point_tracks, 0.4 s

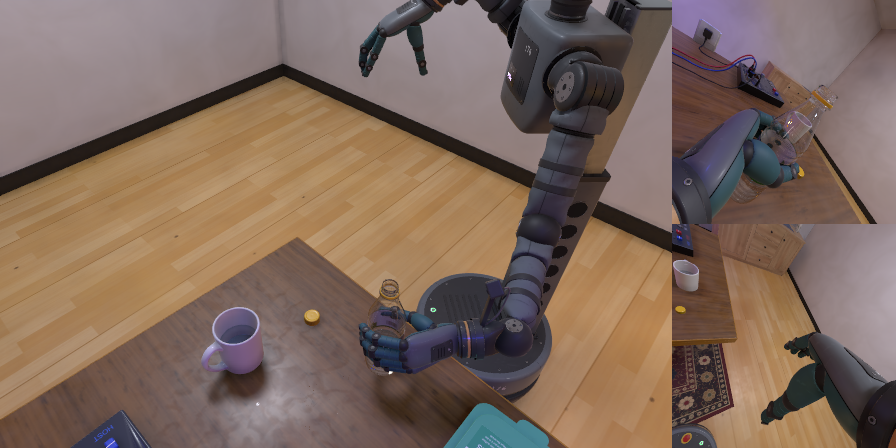R 119 -313 967, -1 74 67, -100 1 -2, 96, tips 15 -12 123, 21 106 124, 4 106 125, -13 107 122, -28 104 102. L 67 167 810, -76 -25 60, 64 -43 63, 38, tips 17 -19 124, 21 -73 125, 4 -71 126, -13 -74 122, -28 -77 109. Camera 769, 0 -74 -67
0: (399.3, 6.9, 0.887)
1: (421.9, 68.8, 0.968)
2: (364.9, 68.9, 0.965)
3: (0.015, -0.012, 0.123)
4: (0.021, 0.106, 0.124)
5: (0.004, 0.106, 0.125)
6: (-0.013, 0.107, 0.122)
7: (-0.028, 0.104, 0.102)
10: (436.9, 349.8, 0.738)
11: (384.1, 311.7, 0.829)
12: (363.9, 331.0, 0.792)
13: (0.017, -0.019, 0.124)
14: (0.021, -0.073, 0.125)
15: (0.004, -0.071, 0.126)
16: (-0.013, -0.074, 0.122)
17: (-0.028, -0.077, 0.109)

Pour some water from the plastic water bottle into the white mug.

0: (399.3, 6.9, 0.887)
1: (422.0, 68.7, 0.968)
2: (365.0, 68.9, 0.966)
10: (437.0, 349.7, 0.738)
11: (385.0, 310.8, 0.830)
12: (363.1, 331.7, 0.790)
13: (0.017, -0.016, 0.123)
14: (0.021, -0.076, 0.125)
15: (0.004, -0.075, 0.126)
16: (-0.013, -0.078, 0.122)
17: (-0.027, -0.081, 0.109)
